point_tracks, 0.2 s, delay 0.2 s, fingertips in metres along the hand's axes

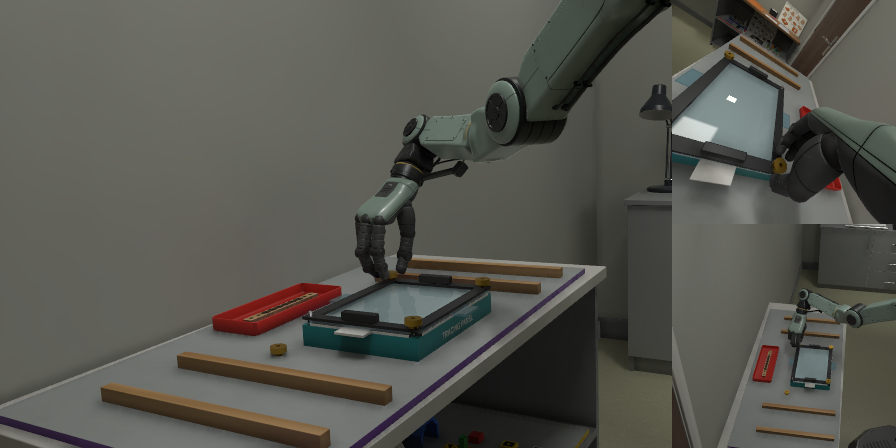R 101 79 1385, 6 99 15, -78 14 -61, 31, tips 19 31 148, 30 81 150, 8 82 150, -13 49 80. Base. Camera 370, -6 -99 -15
0: (386.5, 201.5, 1.367)
1: (399.9, 263.7, 1.401)
2: (379.4, 268.5, 1.369)
3 thumb: (0.019, 0.031, 0.148)
4 index: (0.030, 0.081, 0.150)
5 middle: (0.008, 0.082, 0.150)
6 ring: (-0.013, 0.049, 0.080)
base: (0.000, 0.000, 0.000)

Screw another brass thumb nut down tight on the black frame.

0: (385.8, 203.6, 1.370)
1: (397.6, 265.5, 1.406)
2: (380.7, 270.8, 1.368)
